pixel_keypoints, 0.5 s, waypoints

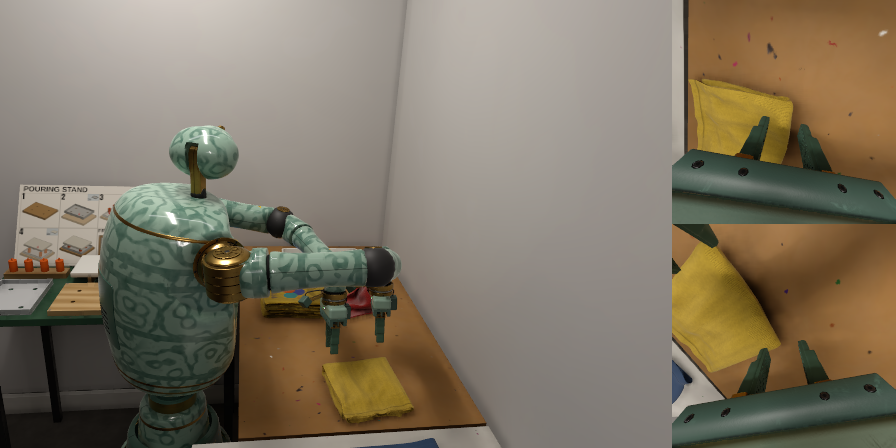R 122 311 1498, -2 98 18, 0 -18 98, 40. L -11 327 1431, -4 99 15, -25 -16 96, 41. Base. Camera 878, 7 -94 -34

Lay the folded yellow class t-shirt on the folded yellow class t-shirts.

R543612481546680481538668481 L497616500 B500500500
